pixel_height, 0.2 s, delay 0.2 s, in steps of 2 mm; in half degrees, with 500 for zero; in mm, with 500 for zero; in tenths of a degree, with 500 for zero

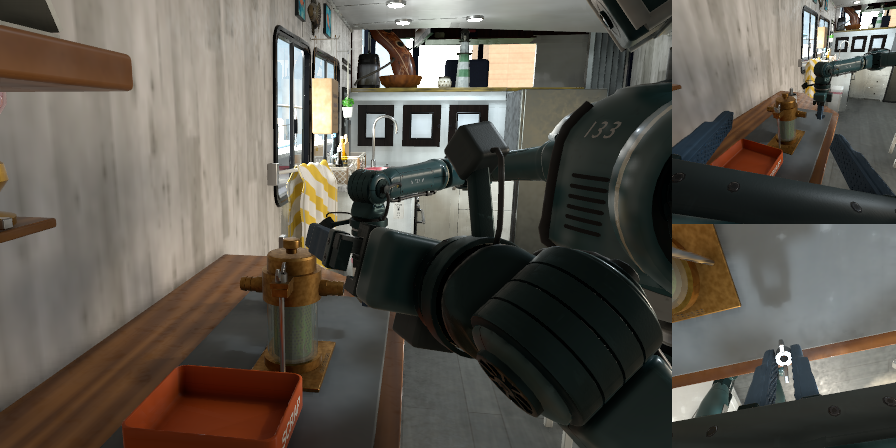R 62 324 900, 1 100 1, 14 -1 99, 17. L 41 108 411, -29 7 95, 93 26 26, 110. Base. Camera 1316, 0 20 98, 100 0 0

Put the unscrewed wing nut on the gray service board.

R367322470500500500483 L383251604
